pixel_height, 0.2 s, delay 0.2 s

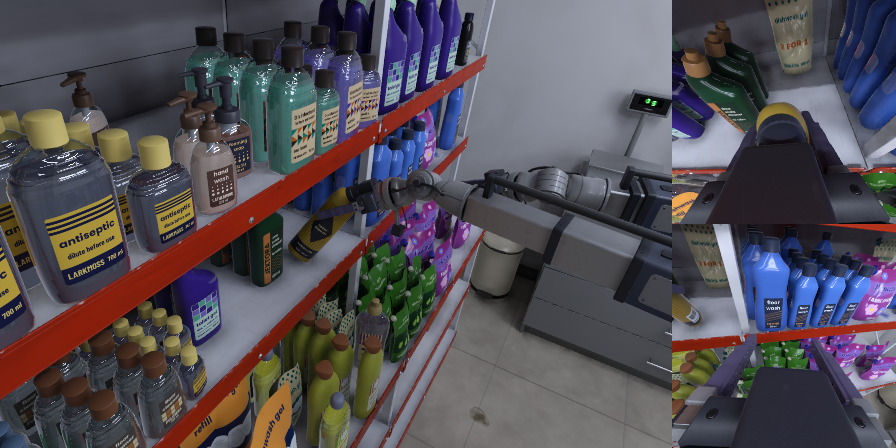R 327 530 1009, -64 42 64, 71 0 71, 80. L 18 548 910, -80 50 34, 45 11 89, 51. Camera 701, 3 54 84, 100 -6 0

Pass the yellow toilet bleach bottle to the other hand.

R452189171 L331209151478526510490
